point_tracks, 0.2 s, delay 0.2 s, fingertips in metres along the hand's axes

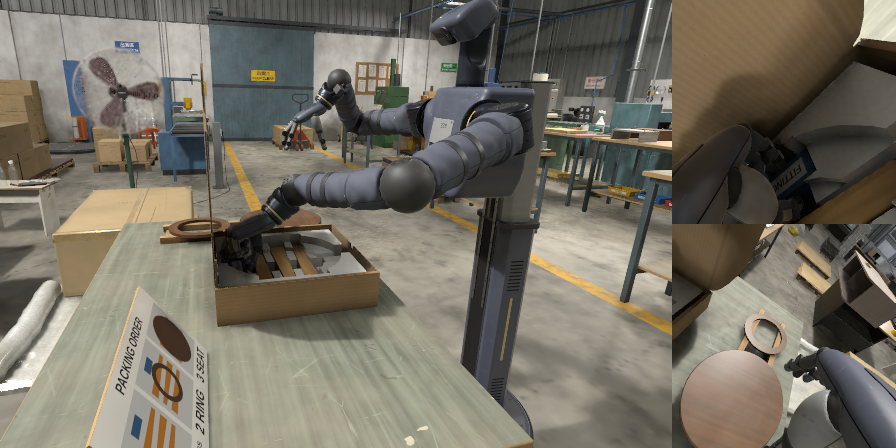R -95 -240 1307, -3 95 30, -98 3 -18, 96, tips 15 -12 123, 21 106 124, 4 106 125, -13 107 122, -28 104 102. L -223 99 955, -16 98 11, 94 12 31, 19, tips 15 -24 124, 15 -70 125, 6 -45 63, -10 -42 56, -22 -42 51. Base. Camera 428, 3 -95 -30
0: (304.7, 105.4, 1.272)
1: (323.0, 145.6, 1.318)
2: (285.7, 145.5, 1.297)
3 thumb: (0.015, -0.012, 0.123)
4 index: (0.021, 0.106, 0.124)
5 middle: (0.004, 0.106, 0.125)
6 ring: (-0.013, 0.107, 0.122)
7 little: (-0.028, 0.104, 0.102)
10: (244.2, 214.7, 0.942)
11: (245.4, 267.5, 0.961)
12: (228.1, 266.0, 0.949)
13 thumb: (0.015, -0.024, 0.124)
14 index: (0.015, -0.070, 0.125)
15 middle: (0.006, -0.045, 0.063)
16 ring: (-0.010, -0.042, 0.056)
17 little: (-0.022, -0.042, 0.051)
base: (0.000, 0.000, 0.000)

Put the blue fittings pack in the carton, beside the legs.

0: (304.6, 105.5, 1.271)
1: (322.9, 145.6, 1.317)
2: (285.7, 145.5, 1.297)
10: (244.5, 217.3, 0.944)
11: (242.4, 269.7, 0.960)
12: (231.9, 268.8, 0.953)
13 thumb: (0.015, -0.037, 0.121)
14 index: (0.017, -0.056, 0.122)
16 ring: (-0.010, -0.043, 0.056)
17 little: (-0.021, -0.041, 0.051)
